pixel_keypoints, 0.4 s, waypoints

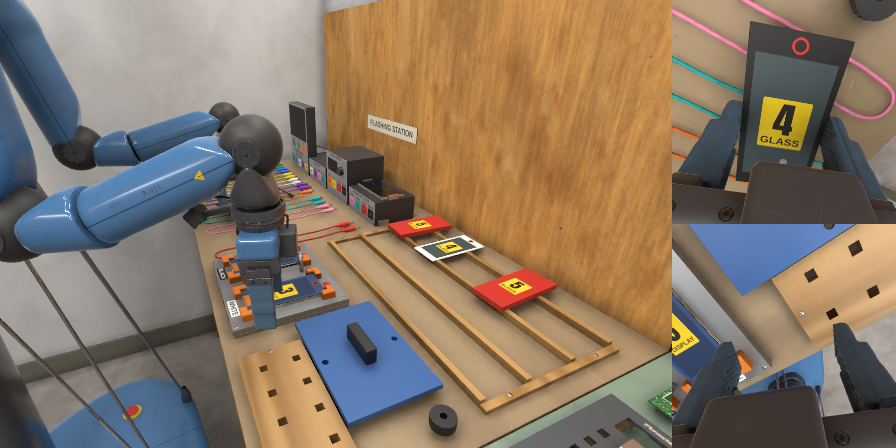R -96 111 550, 2 91 42, 4 41 -91, 76. L -265 -54 1023, 3 91 40, -73 29 -61, 65. Base. Camera 405, -2 -91 -42

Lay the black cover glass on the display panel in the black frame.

R424500500 L403418398401499392418480413 B500500500
